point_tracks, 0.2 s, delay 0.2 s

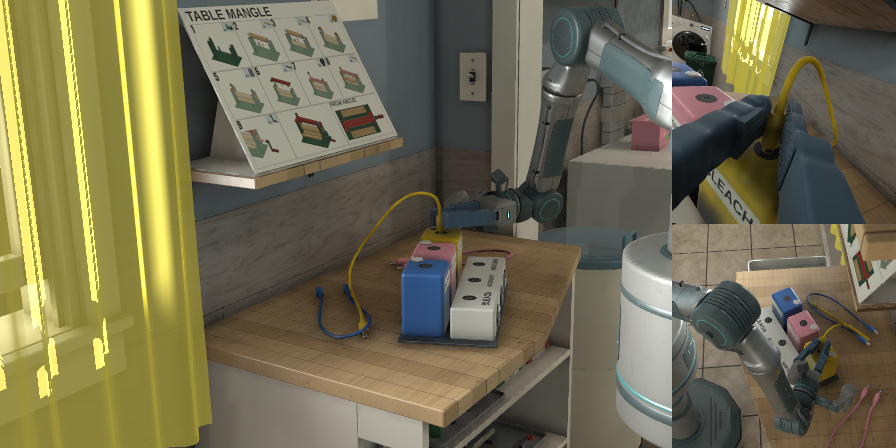R 201 -13 1770, -89 15 -42, -44 -21 87, 13. Base. Camera 596, -4 -97 -25
0: (487.4, 208.1, 1.821)
1: (441.8, 218.4, 1.756)
2: (432.6, 215.0, 1.785)
base: (0.000, 0.000, 0.000)

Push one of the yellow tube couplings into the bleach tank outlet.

0: (487.3, 214.4, 1.823)
1: (440.0, 224.2, 1.763)
2: (434.5, 222.0, 1.781)
